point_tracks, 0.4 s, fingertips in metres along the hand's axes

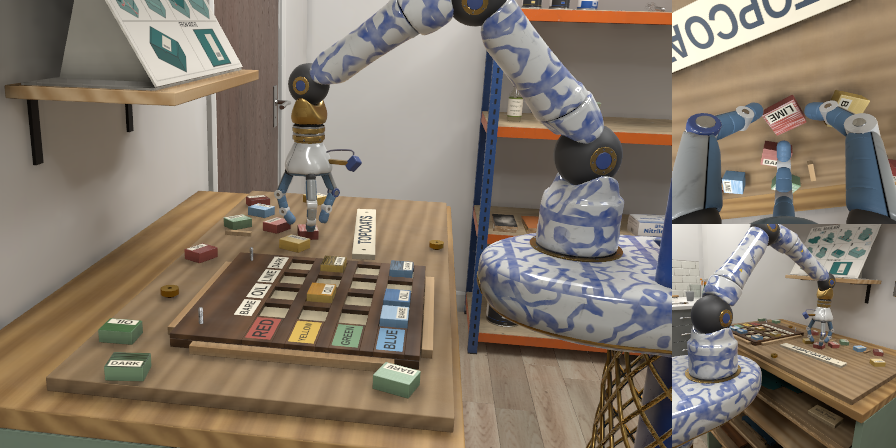R -53 -9 1319, -2 96 28, -78 16 -60, 53, tips 0 -35 147, 30 17 146, -30 17 146. Base. Camera 418, 3 -96 -28
0: (307.6, 155.5, 1.285)
1: (322.6, 215.1, 1.341)
2: (291.3, 221.1, 1.297)
3 thumb: (0.000, -0.035, 0.147)
4 index: (0.030, 0.017, 0.146)
5 middle: (-0.030, 0.017, 0.146)
base: (0.000, 0.000, 0.000)

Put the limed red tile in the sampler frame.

0: (307.3, 162.9, 1.289)
1: (322.4, 222.1, 1.345)
2: (291.0, 228.3, 1.301)
3 thumb: (0.000, -0.033, 0.147)
5 middle: (-0.030, 0.017, 0.147)
